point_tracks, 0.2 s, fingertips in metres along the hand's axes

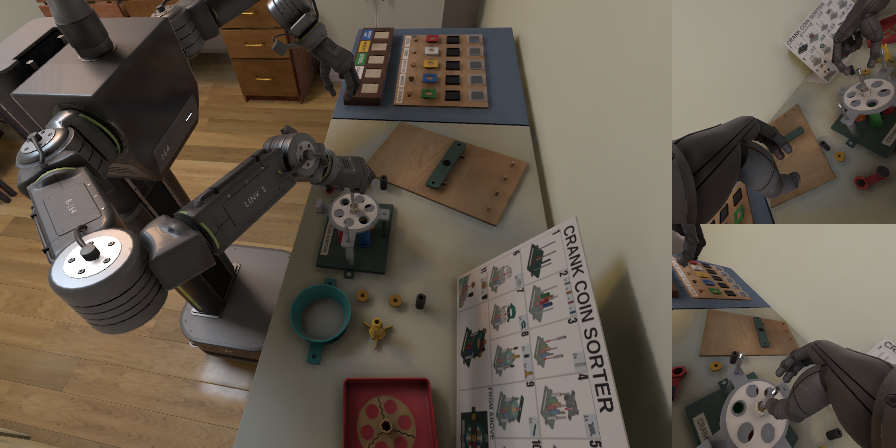R 31 -80 739, 7 37 93, 96 -29 4, 29, tips 13 19 104, 20 59 105, 6 61 106, -8 35 52, -18 34 47. L 10 -299 833, 13 60 79, -90 -26 34, 24, tips 13 -22 104, 20 -58 105, 5 -59 105, -8 -34 55, -18 -33 50. Base. Camera 1556, -10 -59 -80
0: (348.0, 150.8, 0.628)
1: (338.8, 186.8, 0.738)
2: (361.7, 180.1, 0.740)
3 thumb: (0.013, 0.019, 0.104)
4 index: (0.020, 0.059, 0.105)
5 middle: (0.006, 0.061, 0.106)
6 ring: (-0.008, 0.035, 0.052)
7 little: (-0.018, 0.034, 0.047)
10: (332.7, 39.9, 0.738)
11: (330.8, 90.9, 0.841)
12: (348.5, 93.6, 0.826)
13 thumb: (0.013, -0.022, 0.104)
14 index: (0.020, -0.058, 0.105)
15 middle: (0.005, -0.059, 0.105)
16 ring: (-0.008, -0.034, 0.055)
17 little: (-0.018, -0.033, 0.050)
base: (0.000, 0.000, 0.000)

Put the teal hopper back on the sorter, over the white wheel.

0: (333.8, 157.8, 0.599)
1: (328.9, 195.8, 0.708)
2: (352.5, 187.2, 0.710)
3 thumb: (0.013, 0.018, 0.104)
6 ring: (-0.008, 0.035, 0.054)
7 little: (-0.018, 0.034, 0.049)
10: (323.4, 69.8, 0.725)
11: (324.4, 118.9, 0.826)
12: (342.8, 122.9, 0.805)
13 thumb: (0.012, -0.019, 0.104)
14 index: (0.020, -0.060, 0.105)
15 middle: (0.005, -0.061, 0.105)
16 ring: (-0.009, -0.034, 0.055)
